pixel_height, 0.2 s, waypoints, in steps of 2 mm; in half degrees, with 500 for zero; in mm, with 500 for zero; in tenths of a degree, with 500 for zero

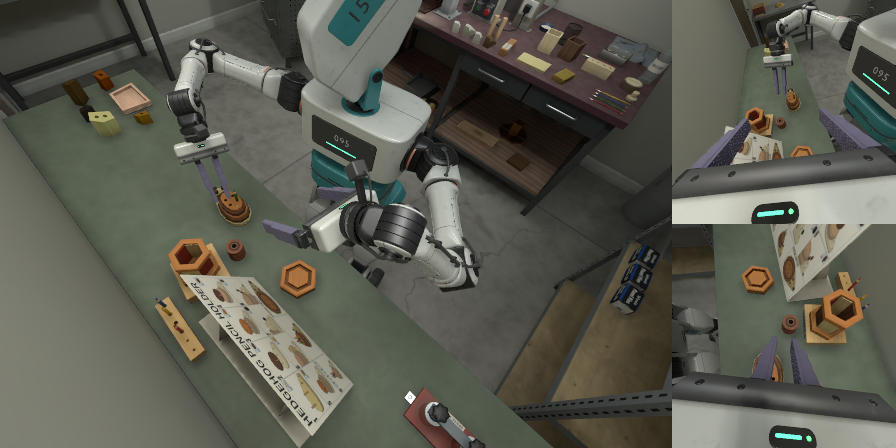R -281 756 568, 25 84 -47, -88 0 -47, 25. L -40 523 368, -59 60 54, 72 10 69, 128. Base. Camera 1789, 6 84 54, 100 -7 0

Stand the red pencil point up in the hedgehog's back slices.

R195230531498510500500 L297208633501501500500 B500500500
